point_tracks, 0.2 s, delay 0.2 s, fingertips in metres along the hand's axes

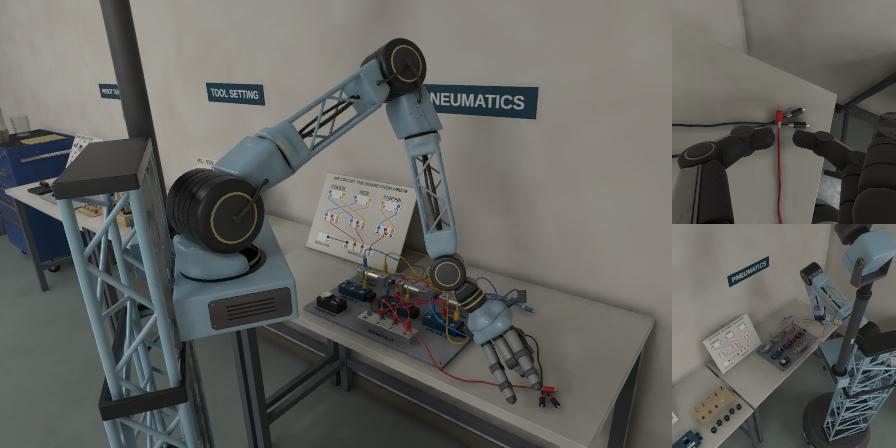R 433 318 1116, 64 76 -9, -39 22 -89, 21, tips 0 -24 158, 30 122 159, 0 21 160, -30 125 157. Camera 795, -6 -93 -37
0: (493.1, 323.4, 1.127)
1: (529.3, 361.2, 1.134)
2: (528.5, 369.9, 1.097)
3 thumb: (0.000, -0.024, 0.158)
4 index: (0.030, 0.122, 0.159)
5 middle: (0.000, 0.021, 0.160)
6 ring: (-0.030, 0.125, 0.157)

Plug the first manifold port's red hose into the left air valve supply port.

0: (510.1, 337.1, 1.121)
1: (545.7, 374.6, 1.131)
2: (545.9, 383.9, 1.094)
4 index: (0.030, 0.126, 0.156)
6 ring: (-0.030, 0.124, 0.157)
